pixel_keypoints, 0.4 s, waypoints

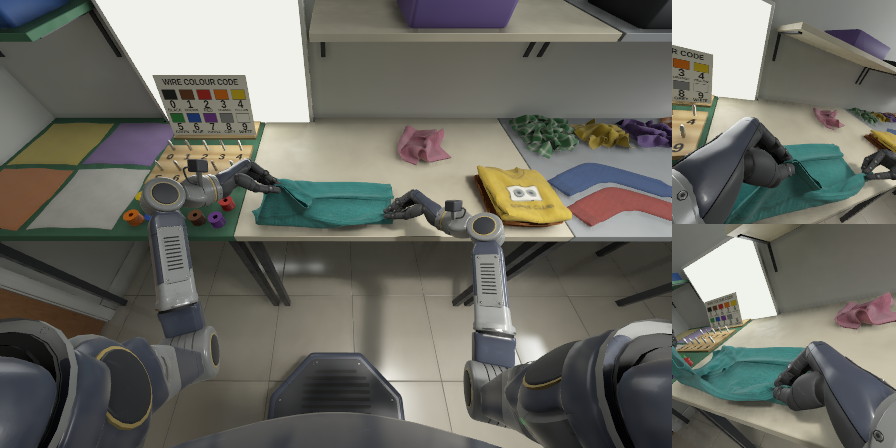R 146 -33 675, -82 27 50, 0 -88 48, 0, tips 14 37 125, 20 49 125, 5 49 126, -12 47 122, -27 49 109. L -151 -96 612, 82 28 50, 0 88 -48, 0, tips 14 -36 125, 18 -50 125, 4 -49 126, -12 -47 122, -27 -49 109. Base. Head 0 55. Camera 1355, 0 -57 -82

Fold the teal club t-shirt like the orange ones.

R595458502552487497551473504t503528488i500486494m500492495r499500499l500500500 L390410506439444504440435505t503473489i501515494m501508495r500499500l500499500 B500500500
